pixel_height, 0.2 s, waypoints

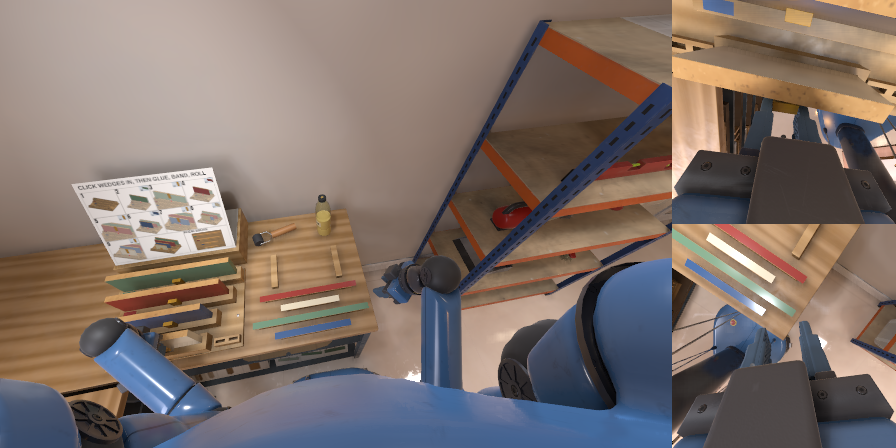R 131 664 266, -34 91 25, 60 0 80, 36. L -516 791 119, -12 99 2, 98 11 18, 27. Base. Camera 918, 0 81 58, 100 0 0

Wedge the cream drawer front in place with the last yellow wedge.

R383285255500500500500 L154351125500500501474
